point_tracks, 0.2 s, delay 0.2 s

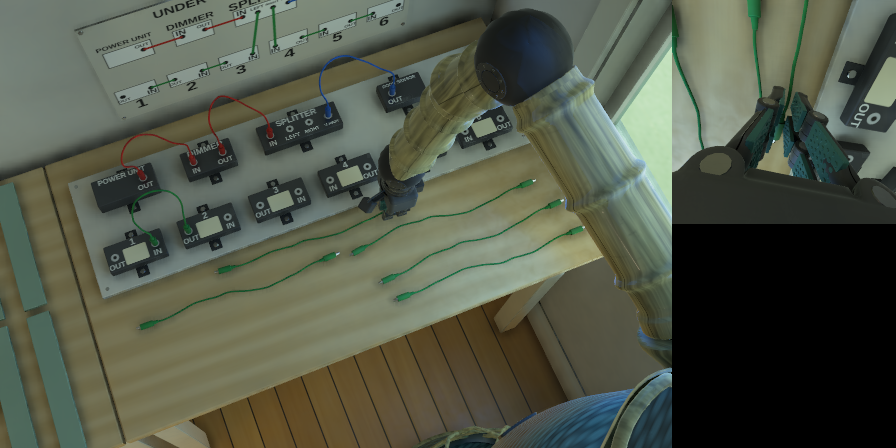R 116 -34 1641, -1 31 95, -30 -91 29, 11. Camera 1571, 0 -35 -94
0: (396.5, 185.5, 1.527)
1: (394.3, 213.2, 1.637)
2: (389.5, 199.5, 1.646)

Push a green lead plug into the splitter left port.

0: (452.0, 191.9, 1.495)
1: (421.6, 205.0, 1.604)
2: (421.8, 195.1, 1.607)
